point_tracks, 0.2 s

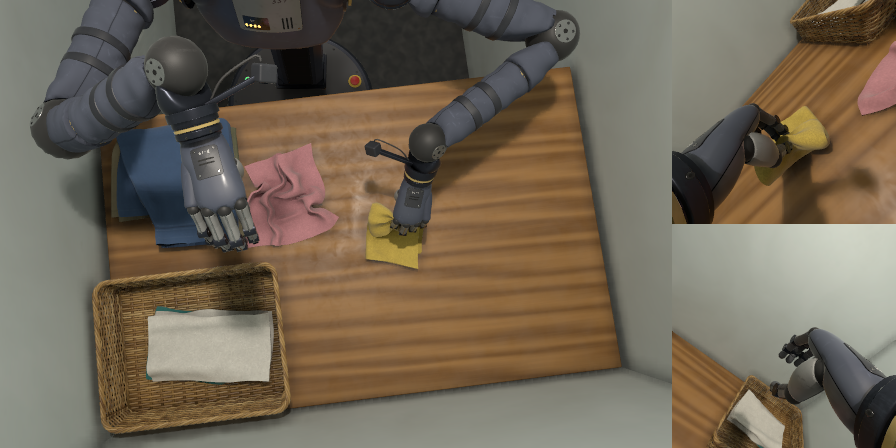R -127 -3 690, 13 56 82, 24 78 -57, 40, tips 15 19 124, 21 74 126, 4 74 126, -12 75 122, -27 76 109. L 140 -19 1094, -2 18 98, 15 -97 18, 1, tips 17 -46 122, 22 -62 126, 4 -61 126, -12 -55 122, -28 -56 109. Base. Camera 1169, 0 -10 -100
0: (216.9, 165.6, 0.592)
1: (242.4, 204.9, 0.707)
2: (248.1, 237.9, 0.673)
3: (0.015, 0.019, 0.124)
4: (0.021, 0.074, 0.126)
5: (0.004, 0.074, 0.126)
6: (-0.012, 0.075, 0.122)
7: (-0.027, 0.076, 0.109)
10: (405.9, 202.5, 0.976)
11: (398.0, 210.0, 1.096)
12: (396.8, 219.0, 1.092)
13: (0.017, -0.046, 0.122)
14: (0.022, -0.062, 0.126)
15: (0.004, -0.061, 0.126)
16: (-0.012, -0.055, 0.122)
17: (-0.028, -0.056, 0.109)
base: (0.000, 0.000, 0.000)

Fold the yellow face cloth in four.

0: (216.9, 165.7, 0.592)
1: (242.4, 205.0, 0.707)
2: (248.0, 237.9, 0.673)
3: (0.015, 0.019, 0.125)
5: (0.004, 0.075, 0.126)
10: (405.6, 202.8, 0.980)
11: (397.8, 209.9, 1.100)
12: (396.7, 218.6, 1.097)
13: (0.022, -0.080, 0.100)
14: (0.019, -0.035, 0.114)
15: (0.004, -0.048, 0.119)
16: (-0.012, -0.054, 0.121)
